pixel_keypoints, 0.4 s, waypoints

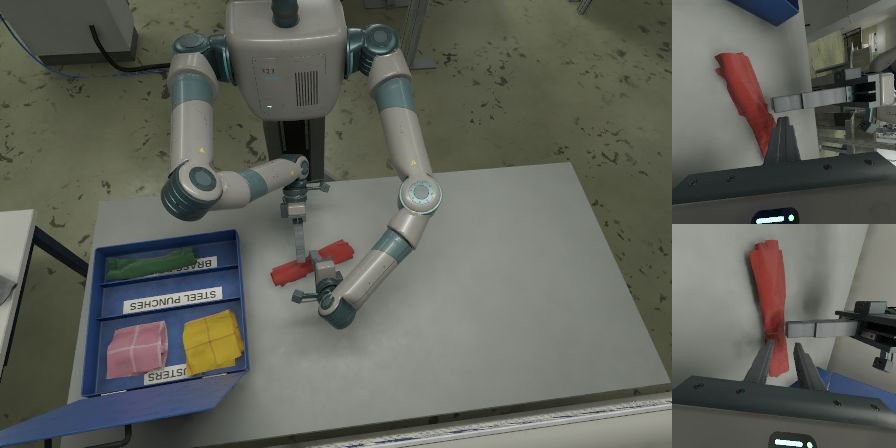R -102 92 1202, 6 96 28, 11 27 -96, 37. L -64 89 1195, -26 -44 86, -4 -88 -47, 0. Base. Camera 2045, 4 -45 -89

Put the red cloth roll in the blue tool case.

R454485463458534483458552473 L496565477485529483486552488 B500500500
